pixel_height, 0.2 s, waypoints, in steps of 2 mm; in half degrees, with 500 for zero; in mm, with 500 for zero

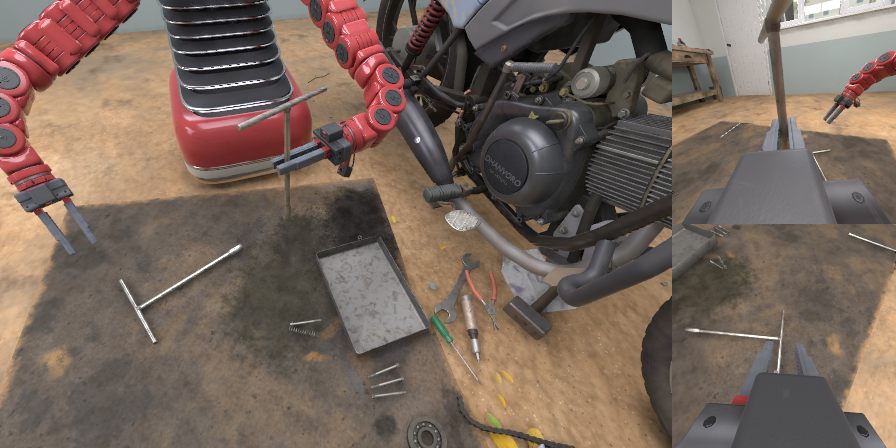R -526 587 418, 44 75 -49, -74 0 -68, 32. L -87 401 476, -81 1 -59, -59 0 81, 10. Camera 794, 3 77 64, 100 -4 0

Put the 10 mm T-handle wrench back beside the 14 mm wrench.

R082244101 L281167194500500500490
